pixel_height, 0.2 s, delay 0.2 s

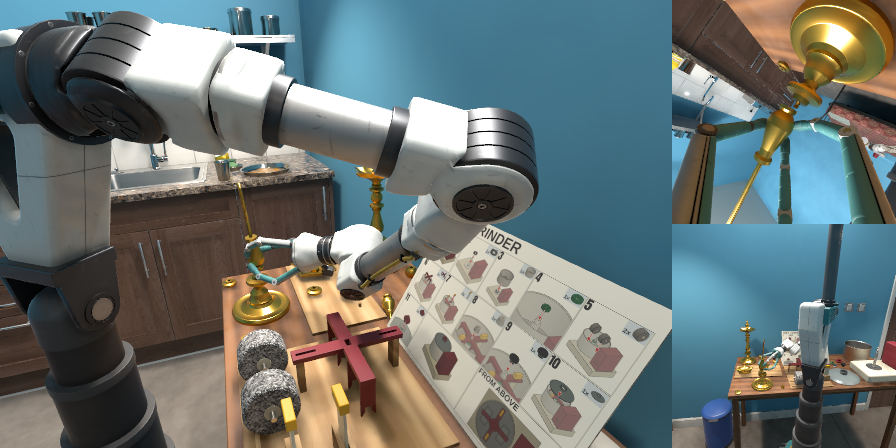R -219 361 778, -88 23 42, -42 7 -90, 29, tips 0 -32 199, 18 9 197, -8 7 197. Base. Camera 509, -2 35 94, 100 5 0

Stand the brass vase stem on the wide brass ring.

R250256149495500508485t500537487i486476491m503478494 B500500500
